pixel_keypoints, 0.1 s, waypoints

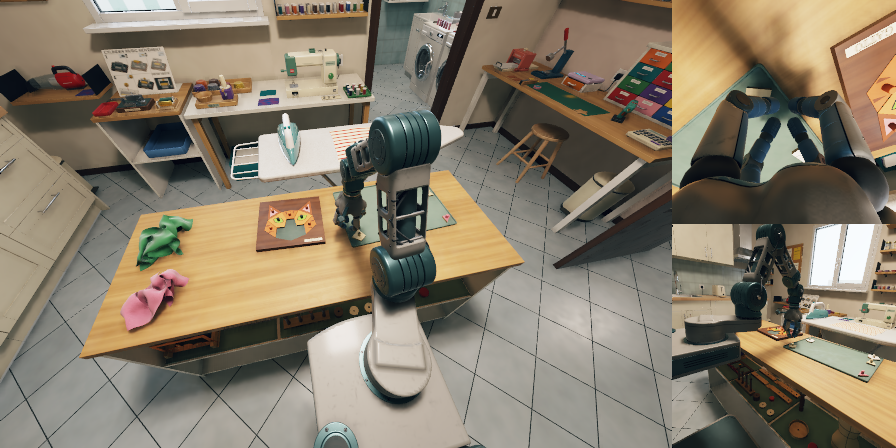R 51 -3 872, -1 62 79, -41 -72 56, 22, tips 0 -21 157, 21 0 157, 0 20 157, -20 0 158. Base. Camera 752, 0 -62 -78

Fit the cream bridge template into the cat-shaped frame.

R525479515525516510520502517t500499499i500500500m500501500r499500499 B500500500
